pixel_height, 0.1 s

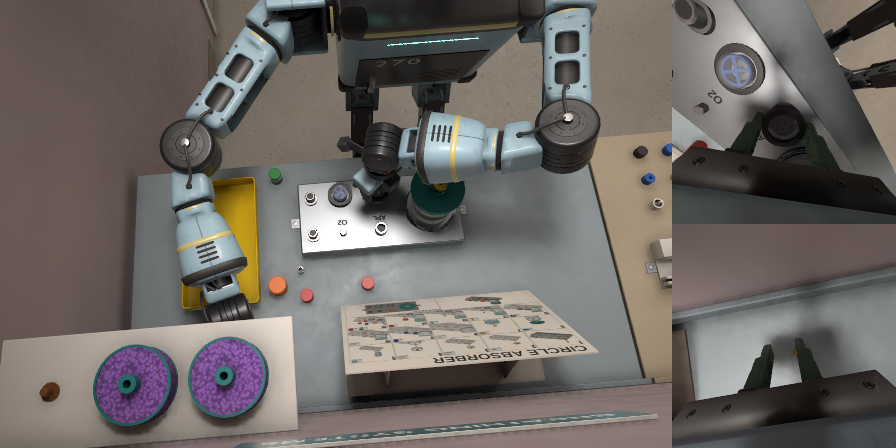R -193 1079 29, 6 91 -42, -99 1 -13, 31. L 67 1056 422, 1 100 0, 72 -1 70, 54. Base. Camera 1133, -2 95 31, 100 2 0

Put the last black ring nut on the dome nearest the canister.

R254370055 L376188073500500500493 B500500500
